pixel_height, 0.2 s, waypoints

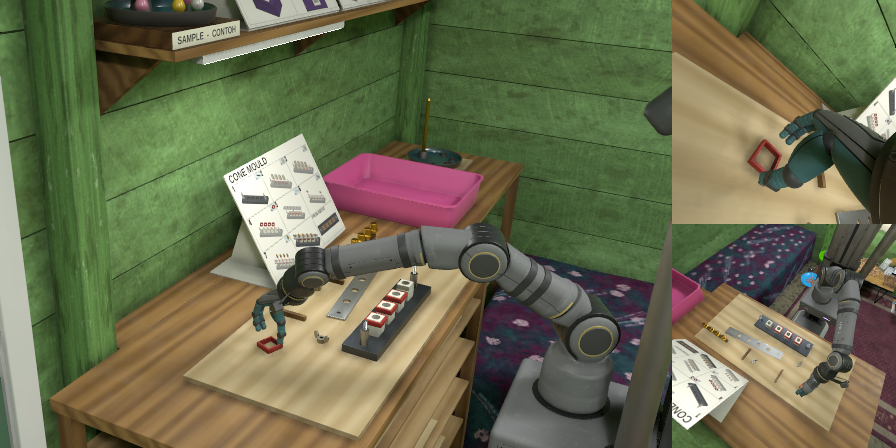R -93 806 1313, 0 100 0, -68 0 73, 52, tips 13 7 105, 18 72 105, 4 72 105. Base. Camera 854, 2 39 92, 100 -5 0

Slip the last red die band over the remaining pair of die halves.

R269336036500499500491t500505500i500495500m500495500 B500500500
